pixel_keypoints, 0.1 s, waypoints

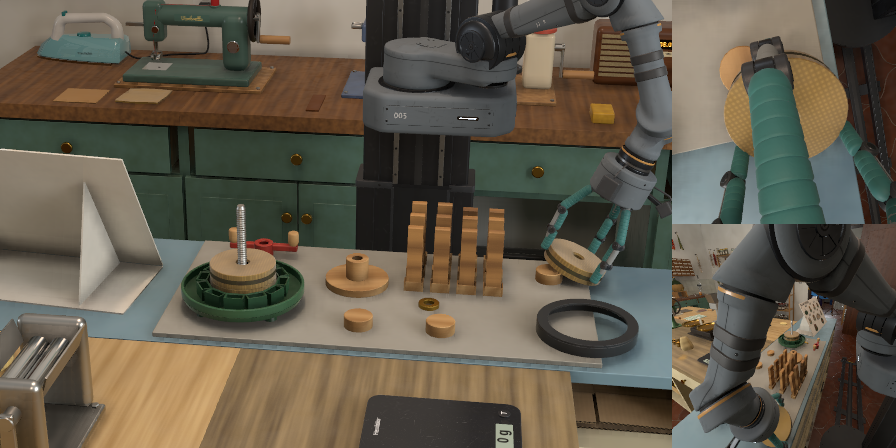R 435 63 2022, -39 82 41, -35 -54 76, 107. Camera 894, 1 -92 -40

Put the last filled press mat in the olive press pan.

R773460498758571500724517497
